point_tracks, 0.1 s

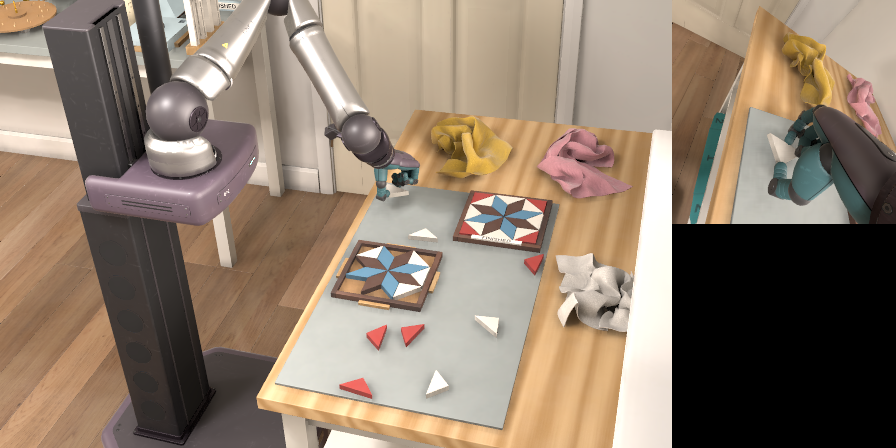R 124 -65 1986, 7 82 57, 63 -48 61, 15, tips 17 25 106, 17 66 108, 7 43 69, -10 41 61, -22 40 55. Base. Camera 1123, -7 -82 -57
0: (390.6, 144.5, 1.918)
1: (387.9, 196.5, 1.976)
2: (397.5, 189.1, 1.997)
3: (0.017, 0.025, 0.106)
4: (0.017, 0.066, 0.108)
5: (0.007, 0.043, 0.069)
6: (-0.010, 0.041, 0.061)
7: (-0.022, 0.040, 0.055)
base: (0.000, 0.000, 0.000)

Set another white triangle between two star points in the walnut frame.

0: (391.3, 149.3, 1.874)
1: (389.0, 202.2, 1.932)
2: (397.2, 194.7, 1.954)
3: (0.017, 0.026, 0.106)
4: (0.018, 0.064, 0.107)
7: (-0.021, 0.040, 0.055)
